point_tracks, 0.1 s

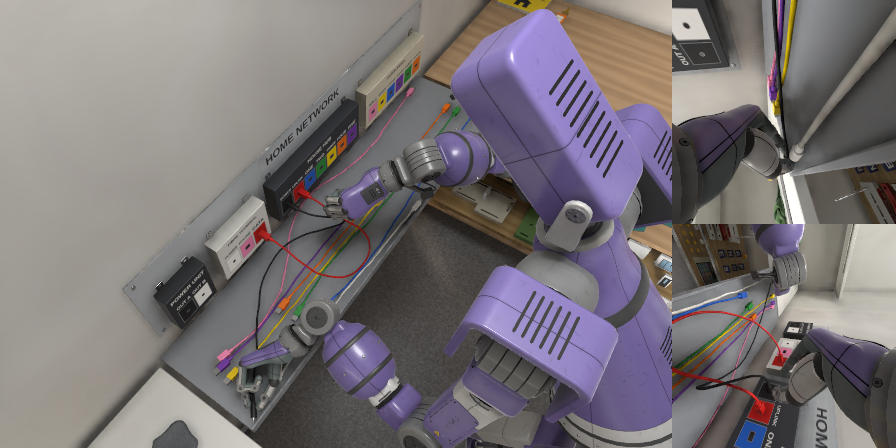R -7 -45 1139, -64 -3 77, -57 69 -45, 9, tips 15 30 124, 16 64 125, 7 43 74, -10 40 66. L -162 354 1058, -17 99 -3, 97 16 -16, 1, tips 15 -35 124, 16 -59 125, 6 -44 72, -10 -40 64. Base. Camera 1077, -3 -57 -82
0: (370.9, 201.9, 1.047)
1: (335.6, 197.5, 1.145)
2: (327.9, 206.5, 1.132)
3: (0.015, 0.030, 0.124)
4: (0.016, 0.064, 0.125)
5: (0.007, 0.043, 0.074)
6: (-0.010, 0.040, 0.066)
10: (263.7, 341.5, 1.062)
11: (258.4, 402.7, 1.056)
12: (248.1, 400.4, 1.060)
13: (0.015, -0.035, 0.124)
14: (0.016, -0.059, 0.125)
15: (0.006, -0.044, 0.072)
16: (-0.010, -0.040, 0.064)
base: (0.000, 0.000, 0.000)

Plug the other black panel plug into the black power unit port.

4: (0.015, 0.064, 0.125)
5: (0.007, 0.043, 0.073)
6: (-0.010, 0.040, 0.065)
10: (263.9, 340.9, 1.061)
11: (258.3, 402.1, 1.056)
12: (248.7, 399.9, 1.059)
13: (0.016, -0.049, 0.119)
14: (0.018, -0.045, 0.120)
15: (0.006, -0.044, 0.069)
16: (-0.010, -0.040, 0.061)
